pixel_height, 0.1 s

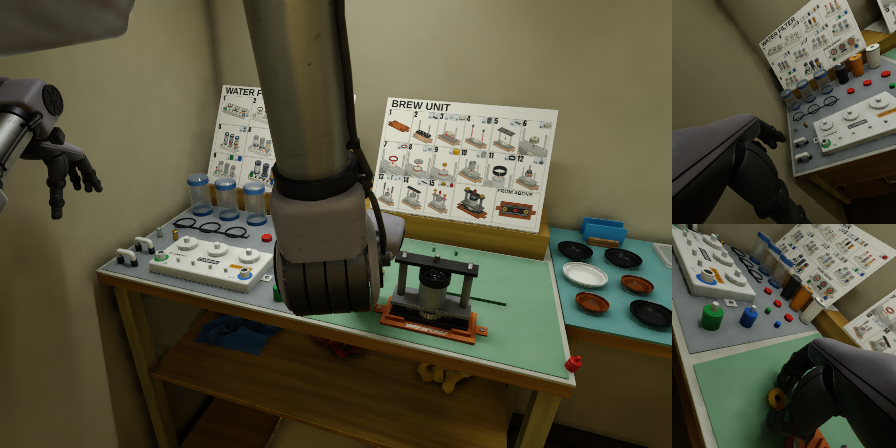R 42 544 721, 0 100 0, -20 0 98, 38, tips 15 20 124, 23 73 125, 5 73 125, -11 40 66, -27 38 59. L -480 333 724, 0 100 0, -3 0 -100, 96, tips 15 12 123, 26 -105 124, 5 -106 125, -16 -106 122, -40 -102 103. Base. Camera 569, 0 47 88, 100 -1 0

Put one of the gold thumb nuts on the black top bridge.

R353296016500500500501t500500500i500500500m500500500r500500500l500500500 L075198235 B500500500
